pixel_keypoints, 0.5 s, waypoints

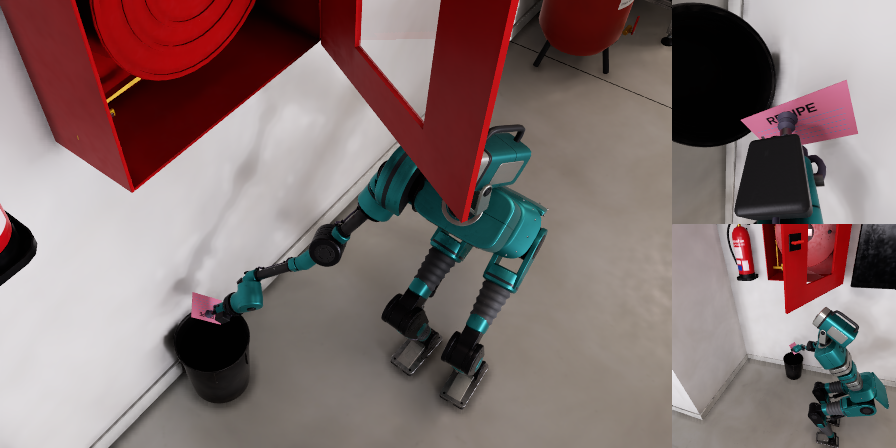R -384 273 2257, -76 33 56, -65 -48 -59, 0. Camera 2354, 1 -62 -79

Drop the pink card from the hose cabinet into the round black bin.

R399623505375641505370637505
